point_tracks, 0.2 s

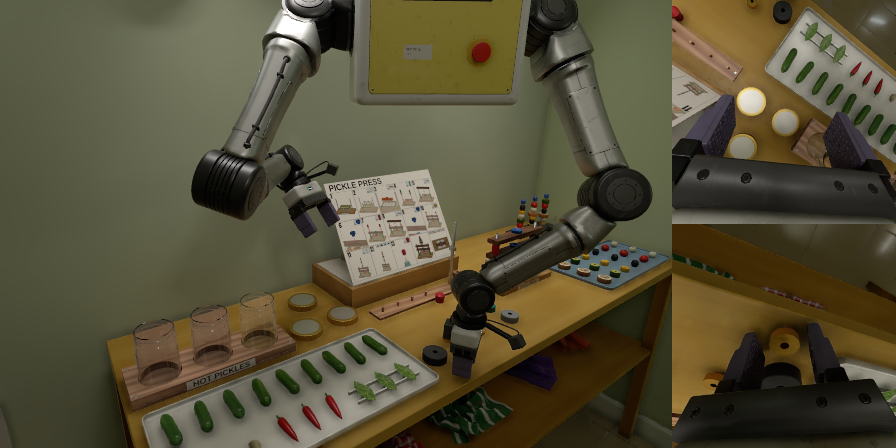R 279 304 920, 0 95 31, -44 28 -86, 47. L -36 2 1016, 52 85 -6, -50 25 -83, 94. Base. Camera 594, 0 -95 -31
0: (468.5, 313.7, 0.883)
1: (465.7, 354.0, 0.949)
2: (460.2, 371.3, 0.891)
10: (294.4, 181.6, 1.024)
11: (306.9, 229.8, 0.969)
12: (332.1, 218.1, 1.063)
base: (0.000, 0.000, 0.000)

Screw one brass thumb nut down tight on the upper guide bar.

0: (468.4, 316.6, 0.884)
1: (465.5, 356.6, 0.950)
2: (460.1, 374.1, 0.892)
10: (294.4, 181.6, 1.024)
11: (306.8, 229.7, 0.969)
12: (332.1, 218.0, 1.063)
